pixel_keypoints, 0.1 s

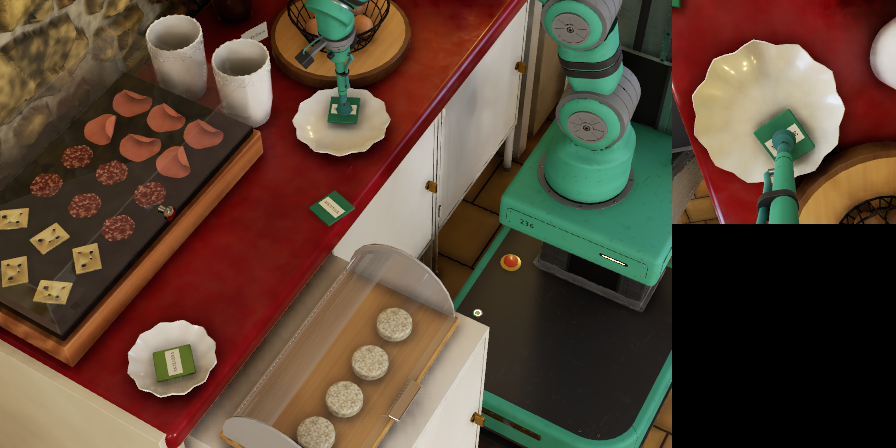R 17 -230 2245, 7 55 83, -85 -41 34, 0. Camera 1605, -5 -64 -77

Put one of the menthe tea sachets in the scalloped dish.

R503275502511335502503328502
